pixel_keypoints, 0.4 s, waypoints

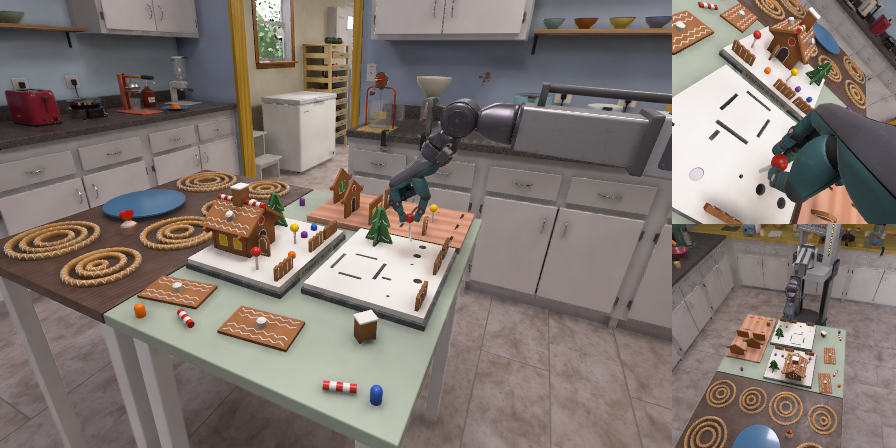R 162 -18 842, 13 93 35, -89 -5 46, 15, tips 15 31 122, 24 60 122, 6 62 123, -8 28 64, -17 31 57. Base. Camera 452, 1 -91 -41

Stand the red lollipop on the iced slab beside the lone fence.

R544450388557536393547536387t501511496i499495499m499494497r500500499l500500501
